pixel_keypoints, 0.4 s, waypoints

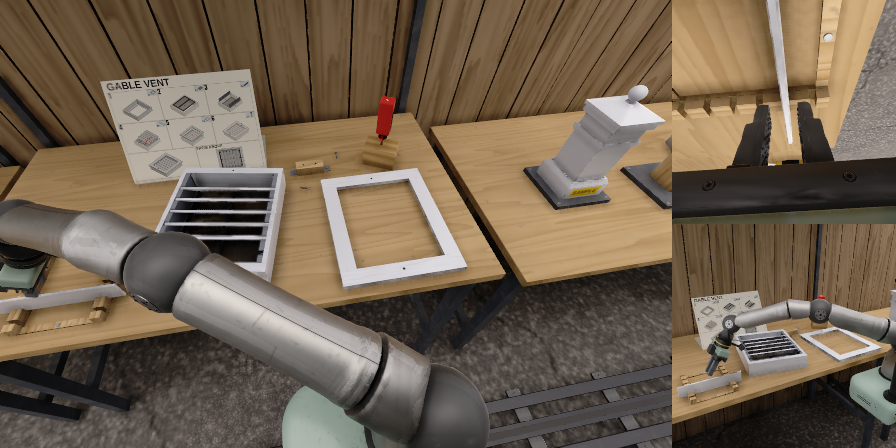R -645 133 658, -49 61 62, 17 77 -62, 22. Base. Camera 696, 0 -62 -78

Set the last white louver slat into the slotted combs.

R207560549216590541209615543 B500500500
